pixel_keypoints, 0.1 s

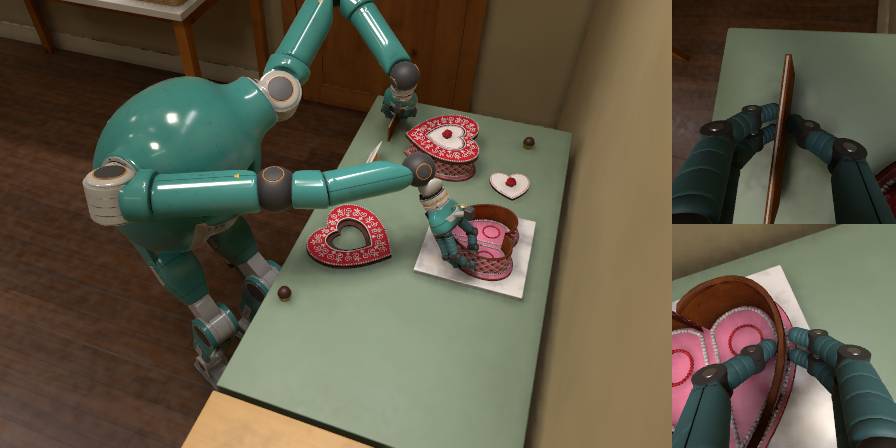R 293 76 1279, 52 81 28, -63 58 -52, 11, tips 0 -16 145, 12 12 147, -12 12 147. L 178 -315 1673, 3 22 98, 96 28 -9, 3, tips 0 10 146, 12 -11 147, -12 -10 147. Base. Camera 1838, -2 -69 -73

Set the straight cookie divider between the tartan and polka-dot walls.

R606484500638539505625562495t500490500i500513500m500513500 L564308500563336500558335500t500498500i500502499m500503499 B500500500
